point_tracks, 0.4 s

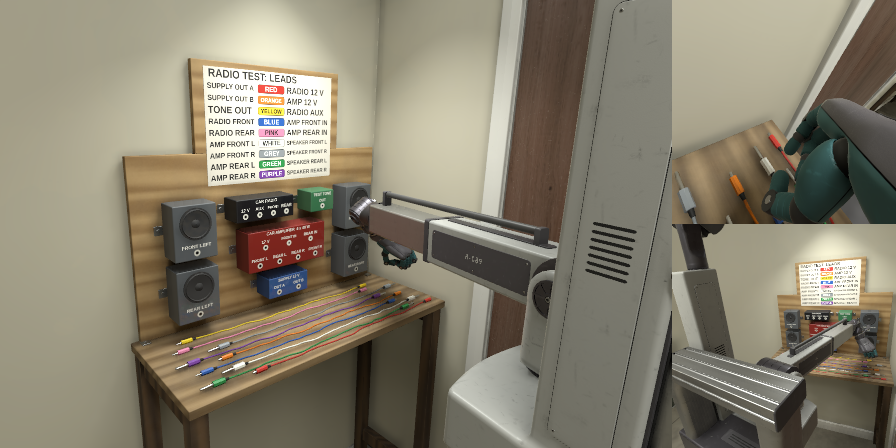R 199 138 1390, 3 84 54, 96 13 -24, 6, tips 17 30 104, 18 65 105, 6 36 87, -8 31 78, -18 33 70. Base. Camera 1419, 2 -97 -24
0: (399.8, 235.3, 1.325)
1: (393.7, 265.9, 1.393)
2: (401.8, 267.1, 1.387)
3: (0.017, 0.030, 0.104)
4: (0.018, 0.065, 0.105)
5: (0.006, 0.036, 0.087)
6: (-0.008, 0.031, 0.078)
7: (-0.018, 0.033, 0.070)
base: (0.000, 0.000, 0.000)

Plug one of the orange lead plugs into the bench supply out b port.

0: (394.9, 252.9, 1.357)
1: (392.2, 281.3, 1.428)
2: (399.7, 283.2, 1.417)
4: (0.017, 0.065, 0.106)
5: (0.006, 0.037, 0.087)
6: (-0.008, 0.031, 0.077)
7: (-0.017, 0.032, 0.070)
